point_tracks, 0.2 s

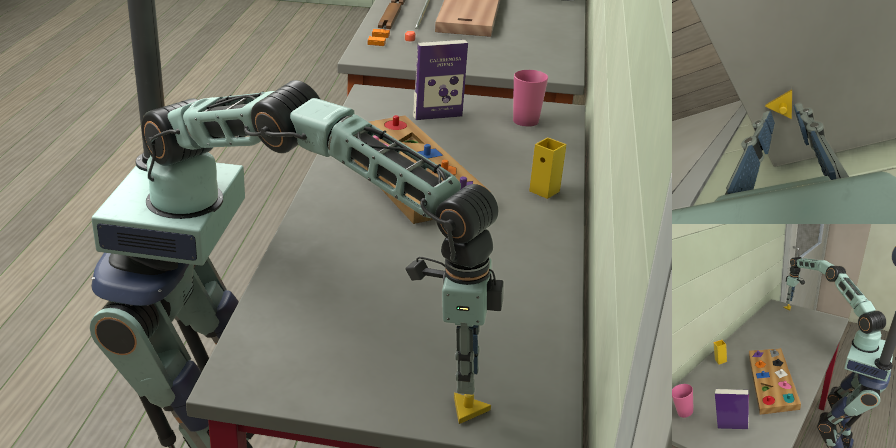R 203 226 1496, 7 86 51, 25 -51 83, 38. Base. Camera 1949, 1 -86 -52
0: (466.6, 306.5, 1.435)
1: (464.4, 382.1, 1.472)
2: (469.4, 358.5, 1.520)
base: (0.000, 0.000, 0.000)

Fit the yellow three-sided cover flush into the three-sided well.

0: (467.1, 307.8, 1.434)
1: (465.4, 383.9, 1.470)
2: (470.4, 360.4, 1.518)
